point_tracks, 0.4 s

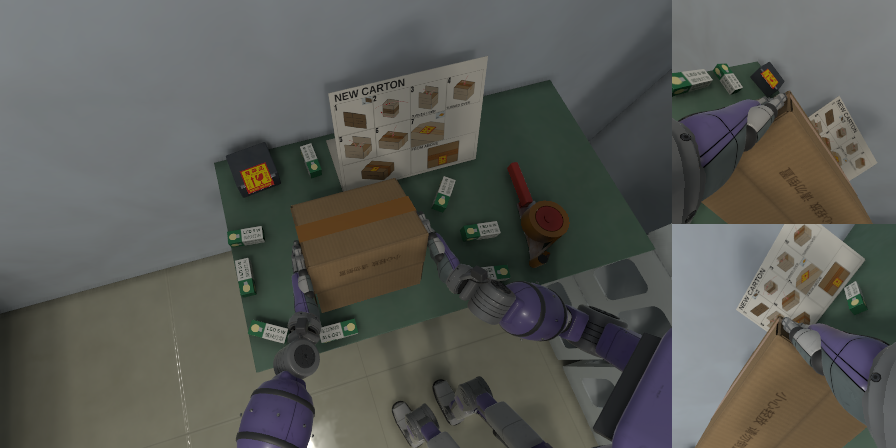R 137 45 822, -97 -10 22, 22 -73 65, 30, tips 55 104 74, 28 145 96, 4 153 102, -18 145 97. L -6 85 807, 72 -56 41, 68 47 -56, 30, tips 56 -104 74, 27 -143 97, 4 -154 102, -17 -145 97. Base. Camera 987, 0 -35 -94
0: (452.4, 249.6, 0.796)
1: (395.2, 251.9, 0.806)
2: (397.8, 234.8, 0.839)
3: (0.055, 0.104, 0.074)
4: (0.028, 0.145, 0.096)
5: (0.004, 0.153, 0.102)
6: (-0.018, 0.145, 0.097)
10: (289.9, 296.9, 0.758)
11: (340.0, 267.7, 0.793)
12: (324.5, 255.8, 0.821)
13: (0.056, -0.104, 0.074)
14: (0.027, -0.143, 0.097)
15: (0.004, -0.154, 0.102)
16: (-0.017, -0.145, 0.097)
base: (0.000, 0.000, 0.000)

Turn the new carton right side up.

0: (451.1, 244.2, 0.778)
1: (392.5, 248.8, 0.793)
2: (395.5, 233.2, 0.831)
3: (0.055, 0.104, 0.075)
4: (0.027, 0.147, 0.094)
5: (0.005, 0.153, 0.102)
6: (-0.017, 0.145, 0.098)
10: (288.8, 290.3, 0.743)
11: (340.6, 263.4, 0.782)
12: (325.7, 253.3, 0.814)
13: (0.057, -0.103, 0.075)
14: (0.027, -0.142, 0.098)
15: (0.004, -0.152, 0.103)
16: (-0.017, -0.143, 0.099)
